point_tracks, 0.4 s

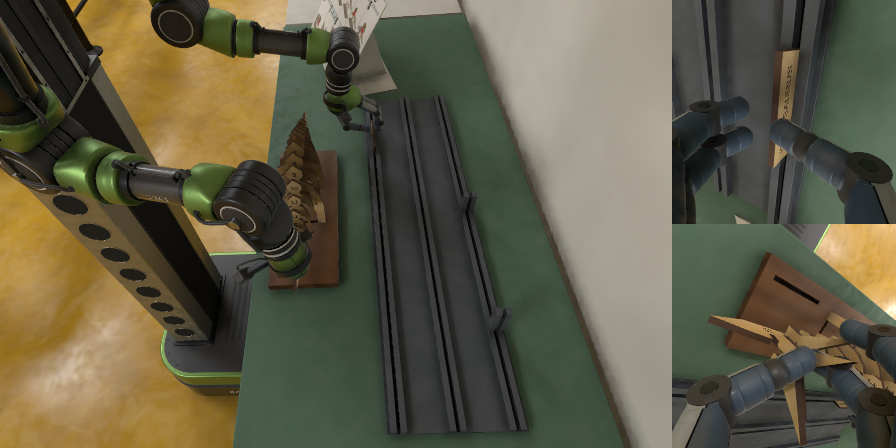R -87 61 764, -9 17 98, -59 -80 8, 5, tips 0 12 133, 12 46 147, -12 21 151. L 80 -250 1122, 55 49 67, -83 33 44, 13, tips 0 -1 140, 12 -32 147, -12 -29 147. Base. Camera 810, -7 -59 -80
0: (284.2, 249.9, 0.646)
1: (290.2, 262.7, 0.762)
2: (282.1, 251.4, 0.765)
3: (0.000, 0.012, 0.133)
4: (0.012, 0.046, 0.147)
5: (-0.012, 0.021, 0.151)
10: (340.7, 96.2, 1.041)
11: (360.3, 130.4, 1.129)
12: (371.0, 125.0, 1.115)
13: (0.000, -0.001, 0.140)
14: (0.012, -0.032, 0.147)
15: (-0.012, -0.029, 0.147)
base: (0.000, 0.000, 0.000)

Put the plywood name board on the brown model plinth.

0: (285.8, 250.6, 0.653)
1: (290.0, 263.1, 0.769)
2: (284.0, 253.8, 0.771)
3: (0.000, 0.016, 0.130)
4: (0.012, 0.045, 0.147)
5: (-0.012, 0.009, 0.147)
10: (341.1, 98.6, 1.047)
11: (360.9, 132.3, 1.135)
12: (371.5, 126.9, 1.120)
